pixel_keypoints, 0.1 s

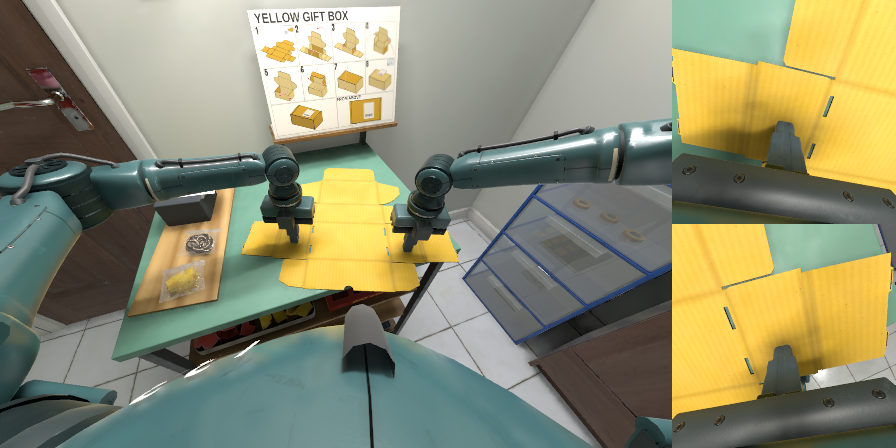R 178 55 554, -1 68 73, 100 4 -2, 0. L -107 34 573, -1 69 72, 100 4 -3, 0. Base. Head 6 47. Camera 1218, 0 -68 -73

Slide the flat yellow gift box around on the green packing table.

R586481505568533504576535502 L456458537466511533458510534 B500500500
